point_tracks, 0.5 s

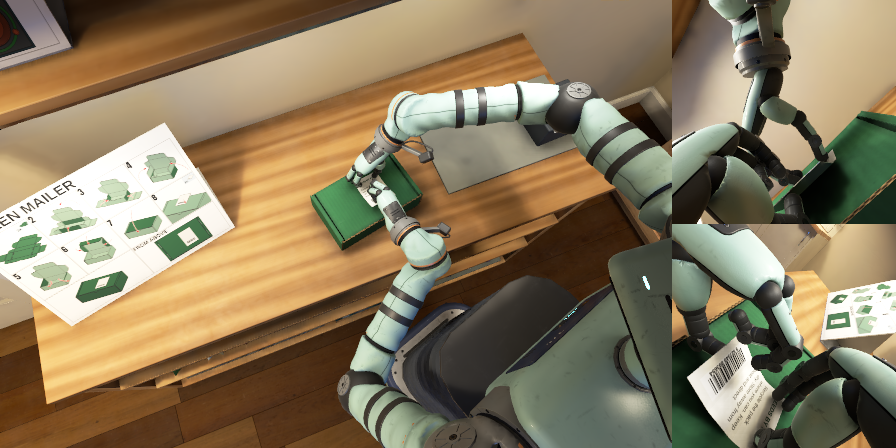R 70 -104 1018, 2 33 94, -89 44 -13, 27, tips 13 20 104, 17 60 105, 3 59 105. L 88 -61 997, -32 -22 92, 46 81 35, 10, tips 15 -23 90, 14 -55 92, 5 -36 62. Base. Camera 1826, -3 -33 -94
0: (368.3, 152.3, 0.905)
1: (374.8, 173.1, 1.021)
2: (356.6, 181.9, 1.015)
3: (0.013, 0.020, 0.104)
4: (0.017, 0.060, 0.105)
5: (0.003, 0.059, 0.105)
10: (398.9, 205.6, 0.886)
11: (377.4, 201.4, 1.002)
12: (371.6, 190.2, 0.991)
13: (0.015, -0.023, 0.090)
14: (0.014, -0.055, 0.092)
15: (0.005, -0.036, 0.062)
base: (0.000, 0.000, 0.000)

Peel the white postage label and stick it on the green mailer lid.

0: (368.0, 153.9, 0.913)
1: (375.5, 174.1, 1.030)
2: (356.2, 183.4, 1.023)
3: (0.011, 0.019, 0.105)
4: (0.017, 0.059, 0.105)
5: (0.003, 0.065, 0.107)
10: (403.2, 212.1, 0.880)
11: (381.0, 207.2, 0.995)
12: (375.3, 196.0, 0.985)
13: (0.015, -0.024, 0.091)
14: (0.015, -0.055, 0.092)
